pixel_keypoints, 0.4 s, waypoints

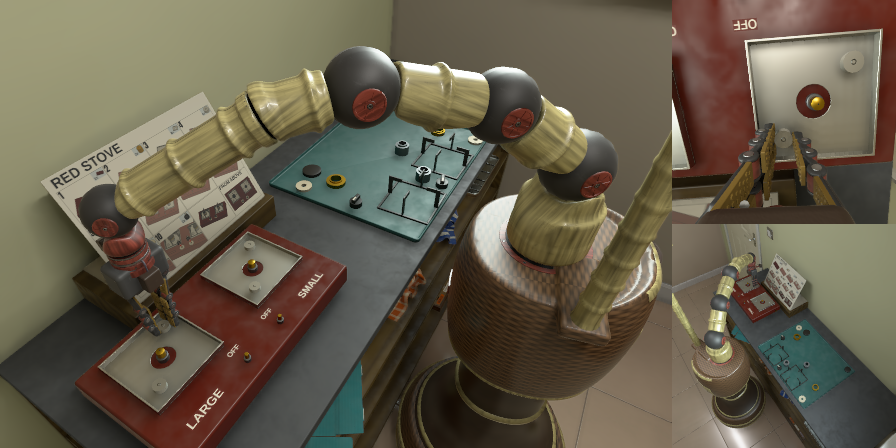R -338 186 864, 1 74 67, -56 56 -61, 22. Base. Camera 816, -2 -74 -67

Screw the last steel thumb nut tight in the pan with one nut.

R306581501333641487317643515 B500500500
